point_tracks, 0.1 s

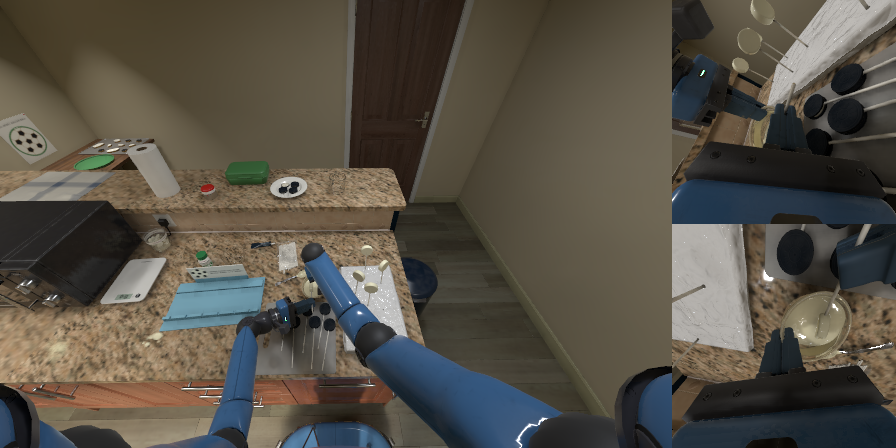R -51 224 894, 10 57 82, -93 34 -12, 5. L -93 293 832, 85 -20 49, 4 95 31, 3. Base. Camera 1775, 0 -72 -69
0: (317.4, 266.7, 0.796)
1: (325.3, 277.9, 0.895)
2: (319.4, 280.3, 0.892)
10: (278.7, 315.0, 0.773)
11: (310.3, 304.6, 0.835)
12: (309.8, 299.3, 0.828)
base: (0.000, 0.000, 0.000)

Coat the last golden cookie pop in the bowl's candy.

0: (317.5, 266.6, 0.795)
1: (324.6, 278.0, 0.894)
2: (319.9, 279.9, 0.892)
10: (278.4, 314.6, 0.769)
11: (310.2, 304.5, 0.832)
12: (309.6, 298.6, 0.824)
